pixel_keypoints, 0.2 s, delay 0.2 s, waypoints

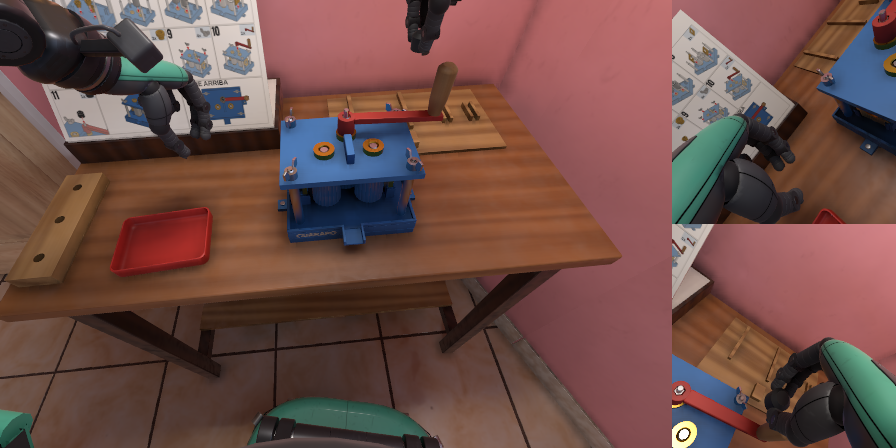R 110 -238 377, 1 56 83, -6 -83 56, 16, tips 15 31 124, 24 62 126, 6 62 124, -10 43 56, -22 42 51. L -208 -121 426, 2 59 81, -27 78 -56, 26, tips 15 -26 125, 23 -68 126, 7 -67 125, -10 -40 66, -21 -39 60. Base. Head 6 46. Camera 1266, -2 -58 -81

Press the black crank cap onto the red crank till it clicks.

R524116565519277560518265536t502514496i498490497m500495498r500500500l501499501 L311240500345390496364357503t500501500m500500500r500500500l500499500 B500500500
